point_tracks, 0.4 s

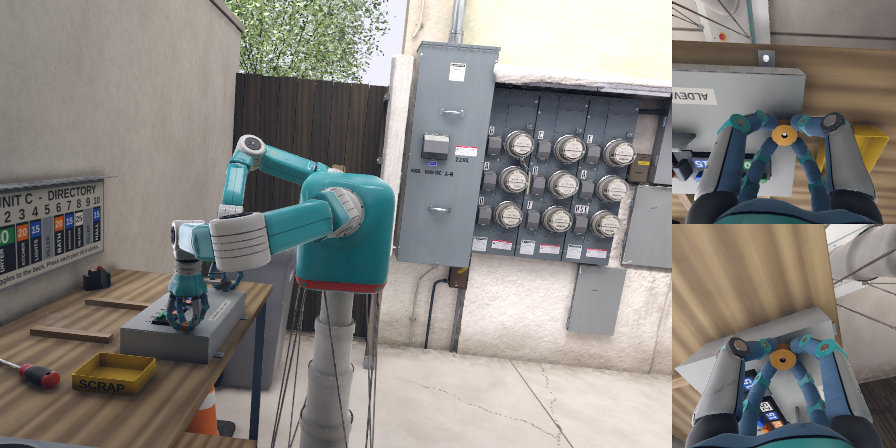R -334 187 1320, -12 98 17, 37 20 -90, 25, tips 0 -20 123, 18 0 123, 0 19 123, -20 0 123. L -350 234 1027, -8 98 17, 69 18 -70, 25, tips 0 19 121, 18 0 121, 0 -19 121, -20 0 122. Base. Camera 521, 9 -98 -17
0: (227.3, 246.4, 1.299)
1: (223.3, 282.5, 1.340)
2: (225.5, 287.4, 1.299)
3: (0.000, -0.020, 0.123)
4: (0.018, 0.000, 0.123)
5: (0.000, 0.019, 0.123)
6: (-0.020, 0.000, 0.123)
10: (187.3, 273.5, 1.006)
11: (190.6, 325.9, 1.011)
12: (181.9, 319.4, 1.042)
13: (0.000, 0.019, 0.121)
14: (0.018, 0.000, 0.121)
15: (0.000, -0.019, 0.121)
16: (-0.020, 0.000, 0.122)
base: (0.000, 0.000, 0.000)

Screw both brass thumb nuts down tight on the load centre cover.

0: (227.4, 246.1, 1.298)
1: (222.9, 281.2, 1.347)
2: (226.0, 288.1, 1.291)
3: (0.000, -0.029, 0.123)
4: (0.027, 0.000, 0.123)
5: (0.000, 0.027, 0.123)
6: (-0.027, 0.000, 0.123)
10: (187.5, 273.4, 1.006)
11: (191.5, 326.2, 1.009)
12: (181.5, 319.0, 1.044)
13: (0.000, 0.022, 0.121)
14: (0.021, 0.000, 0.121)
15: (0.000, -0.022, 0.121)
16: (-0.023, 0.000, 0.121)
